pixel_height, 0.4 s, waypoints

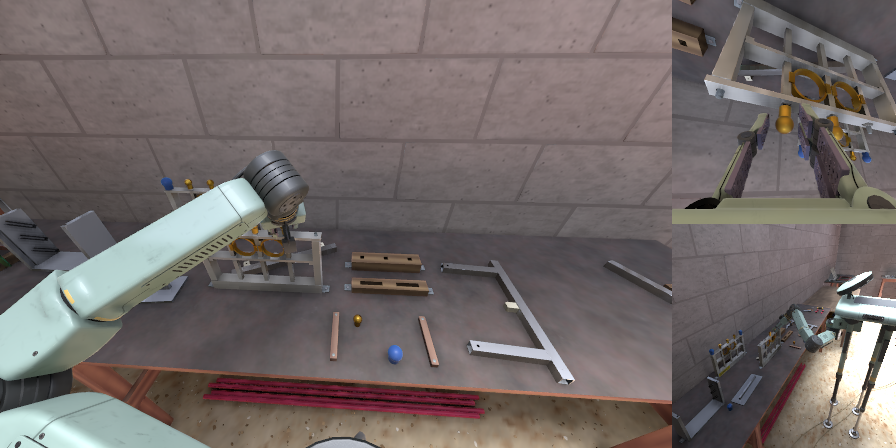R -127 317 454, -18 75 64, -95 3 -30, 38. Base. Head 4 35. Camera 559, 0 57 82, 100 0 0

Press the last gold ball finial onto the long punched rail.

R297225262500500500511 B500500500
